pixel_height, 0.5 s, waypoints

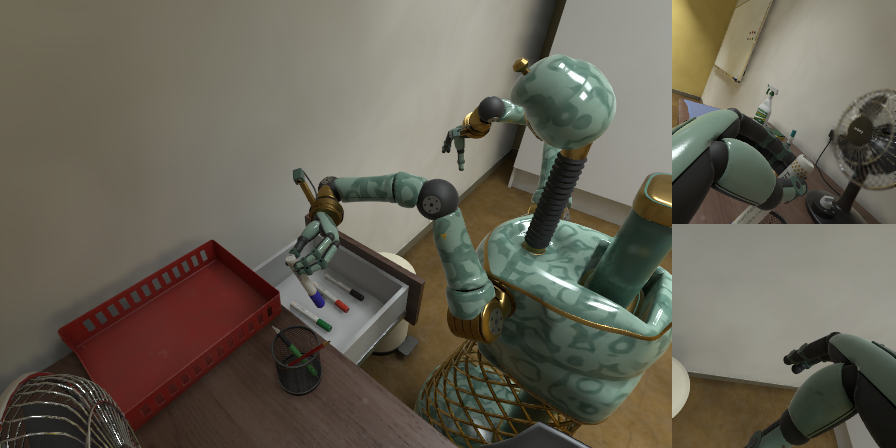R 306 516 894, 0 100 0, -19 0 98, 81, tips 13 -10 103, 18 89 104, 3 90 105. L -78 432 424, -67 23 -70, -67 21 71, 11, tips 12 -28 104, 17 -51 105, 3 -51 105. Camera 819, -2 64 77, 100 3 0

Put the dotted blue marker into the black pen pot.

R452157303 L292281398493476536489t501481493i500513495m500507497
